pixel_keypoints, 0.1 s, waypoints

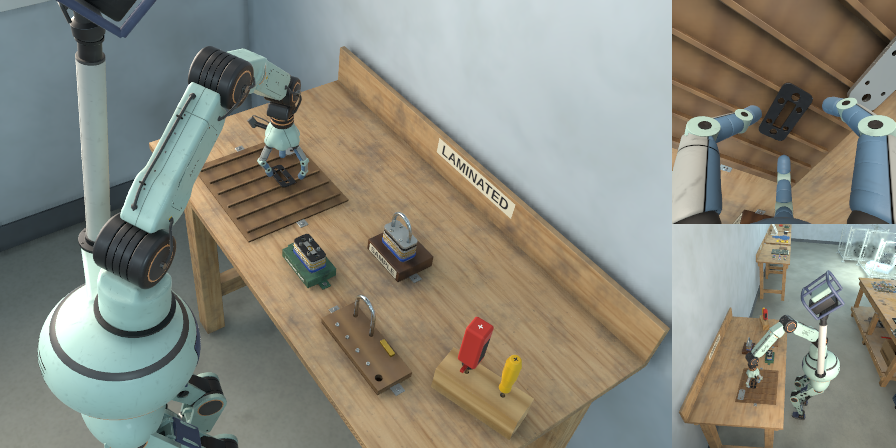R -143 -153 1925, -5 70 71, 84 -36 41, 84, tips 0 -37 146, 49 28 147, -49 28 147. Base. Camera 1317, 5 -70 -71

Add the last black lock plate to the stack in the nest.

R446370508430431508461413506t500501500i500500500m501500500 B500500500
